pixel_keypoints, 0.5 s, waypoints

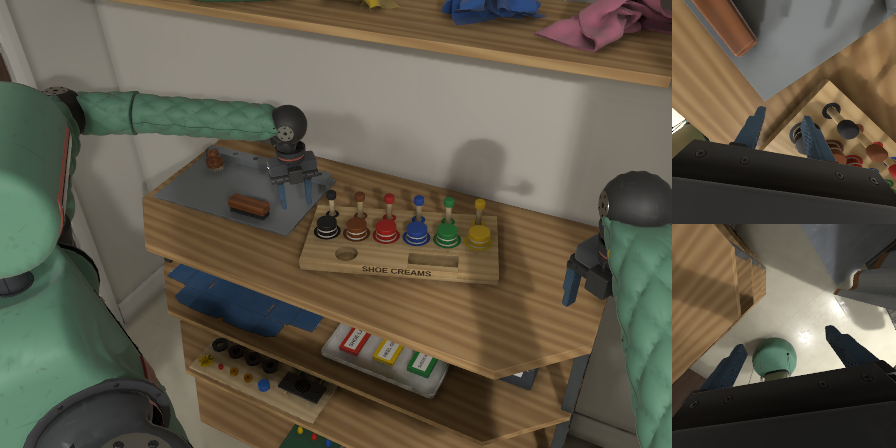R 391 142 923, 5 79 61, 54 49 -68, 110. L -97 -56 1531, 5 79 61, 96 -20 18, 50. Camera 1773, -5 -79 -61

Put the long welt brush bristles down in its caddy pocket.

R782550500 L424392527439444535420463516
